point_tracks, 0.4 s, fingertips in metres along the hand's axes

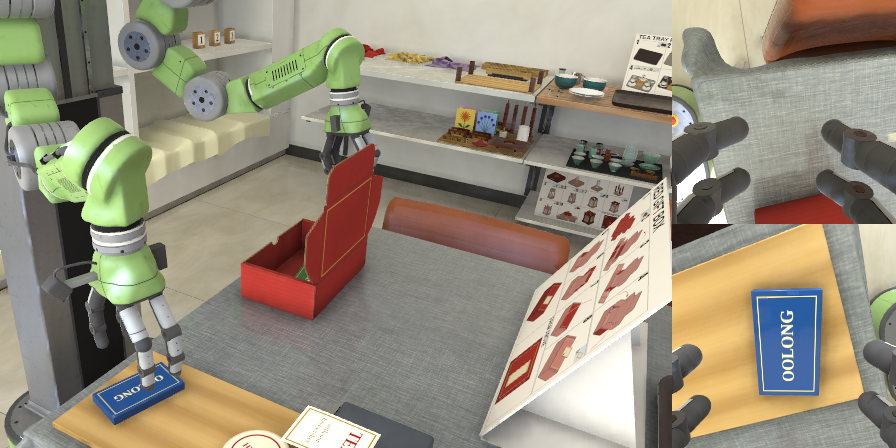R -253 162 738, -1 92 40, -72 -28 64, 99, tips 19 -58 146, 18 57 146, -18 57 146, -18 -58 146. L 33 -106 1242, 10 93 35, 82 13 -55, 44, tips 18 30 147, 18 -30 147, -18 -30 147, -18 30 147. Base. Camera 551, 6 -91 -42
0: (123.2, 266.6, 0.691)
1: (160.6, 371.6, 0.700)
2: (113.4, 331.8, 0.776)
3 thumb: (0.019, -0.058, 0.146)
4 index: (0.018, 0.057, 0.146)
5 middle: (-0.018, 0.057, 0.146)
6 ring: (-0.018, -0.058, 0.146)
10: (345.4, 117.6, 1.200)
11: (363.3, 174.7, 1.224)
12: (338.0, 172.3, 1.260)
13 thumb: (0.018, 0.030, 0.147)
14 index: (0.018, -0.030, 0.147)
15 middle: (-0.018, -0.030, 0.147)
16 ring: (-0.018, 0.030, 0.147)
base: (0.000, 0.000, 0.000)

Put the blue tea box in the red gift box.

0: (129.3, 294.9, 0.701)
1: (157.9, 394.2, 0.721)
2: (118.1, 355.6, 0.783)
3 thumb: (0.019, -0.054, 0.146)
4 index: (0.018, 0.045, 0.146)
5 middle: (-0.018, 0.045, 0.146)
6 ring: (-0.018, -0.045, 0.146)
10: (345.6, 117.4, 1.199)
11: (363.6, 174.5, 1.224)
12: (338.0, 172.1, 1.260)
15 middle: (-0.018, -0.030, 0.146)
